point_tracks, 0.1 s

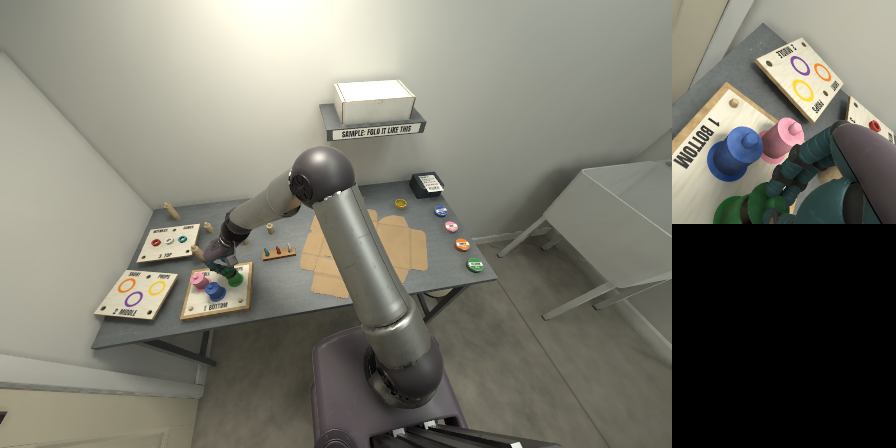R -364 147 742, 0 63 78, -99 13 -11, 7, tips 15 35 124, 23 57 125, 7 58 125, -11 43 56, -22 42 51. Base. Camera 785, 0 -63 -78
0: (209.4, 247.5, 0.649)
1: (229.3, 266.6, 0.744)
2: (220.8, 267.9, 0.741)
3: (0.015, 0.035, 0.124)
4: (0.023, 0.057, 0.125)
5: (0.007, 0.058, 0.125)
6: (-0.011, 0.043, 0.056)
7: (-0.022, 0.042, 0.051)
base: (0.000, 0.000, 0.000)

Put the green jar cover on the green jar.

0: (212.3, 251.3, 0.653)
1: (230.0, 268.4, 0.751)
2: (223.7, 269.2, 0.748)
3: (0.015, 0.043, 0.122)
4: (0.022, 0.053, 0.124)
5: (0.007, 0.053, 0.123)
